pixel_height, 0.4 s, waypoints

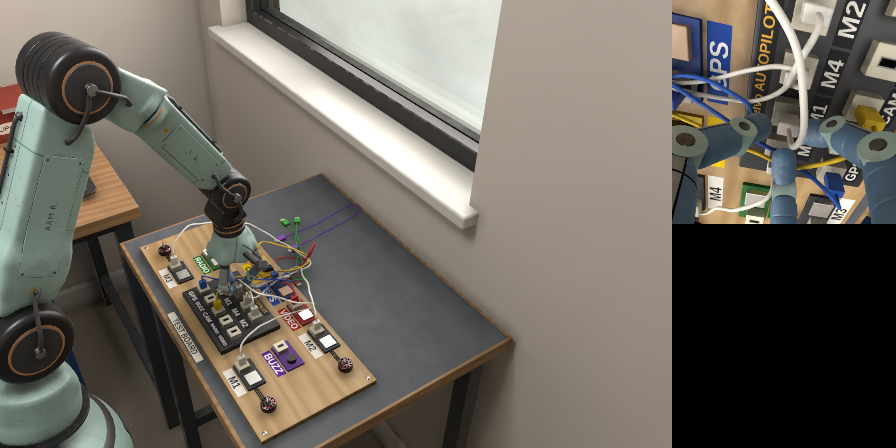R -200 874 940, -1 100 8, -97 1 -25, 20, tips 0 -18 147, 13 13 146, -15 9 146. Base. Camera 934, 0 61 79, 100 0 0

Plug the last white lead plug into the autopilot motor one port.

R237278075492508499504t500499500i503497500m496504502
